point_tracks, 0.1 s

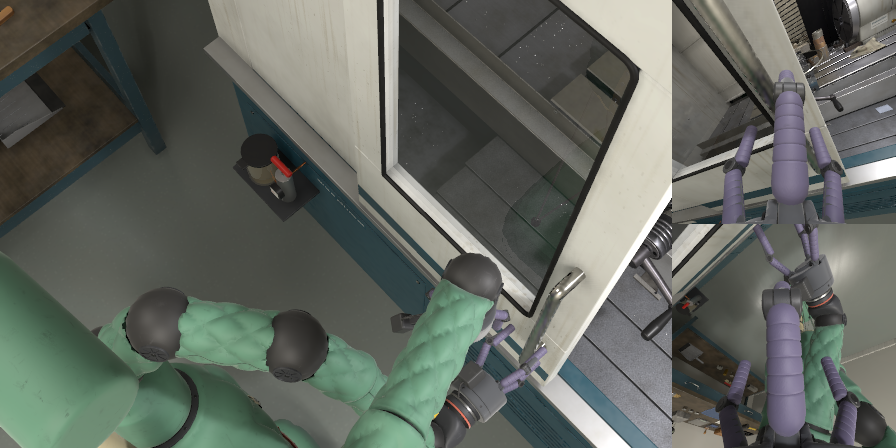R 190 169 1474, 5 39 92, 66 68 -32, 102. L 329 212 1638, 75 -62 22, 65 68 -32, 76. Camera 2778, -6 -38 -92
0: (464.5, 309.8, 1.364)
1: (431.5, 305.2, 1.494)
2: (487.1, 362.2, 1.455)
10: (476.9, 393.5, 1.612)
11: (548.2, 367.9, 1.622)
12: (507.6, 326.9, 1.654)

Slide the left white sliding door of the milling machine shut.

0: (464.5, 310.2, 1.363)
1: (431.5, 305.6, 1.494)
2: (487.1, 362.7, 1.454)
10: (448.4, 420.0, 1.598)
11: (520.5, 393.8, 1.608)
12: (480.0, 352.1, 1.639)
